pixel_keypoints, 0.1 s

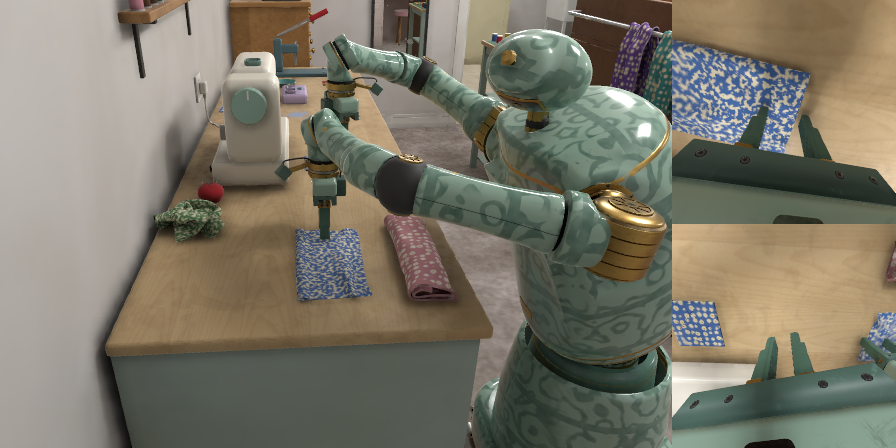R 11 -190 1318, 0 89 45, 34 42 -84, 20. L -25 9 1165, 0 91 41, -6 -41 91, 44. Base. Camera 686, 0 -89 -46

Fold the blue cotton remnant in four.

R504307500 L487428502 B500500500
